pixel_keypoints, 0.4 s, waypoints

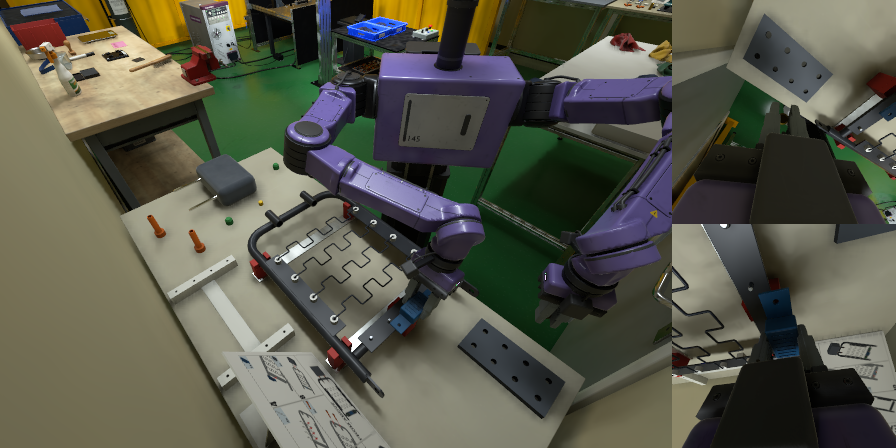R 175 174 677, -21 81 55, 66 53 -53, 37. L 407 178 603, 2 69 72, -92 -28 29, 15. Base. Camera 750, -2 -69 -73

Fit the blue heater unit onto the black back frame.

R600556511570605507587627515 L743585500703634496715640503 B500500500
